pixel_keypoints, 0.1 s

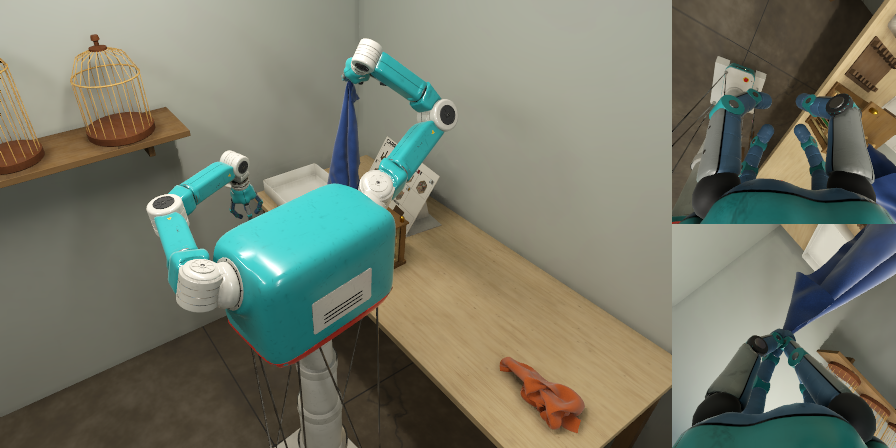R 53 -459 1597, -15 -1 99, -94 30 -14, 0, tips 0 -6 125, 3 0 126, 0 8 124, -7 0 124. L -294 -37 1714, 8 69 72, -35 -66 67, 38, tips 0 26 123, 26 0 123, 0 -26 123, -26 0 123. Base. Camera 1353, -2 -81 -59

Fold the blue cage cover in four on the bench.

R525264496520279496517281497t500528479i461500469m500467473r534500471 L407442497412475496415489500t500500500i500500500m500500500r500500500 B500504457
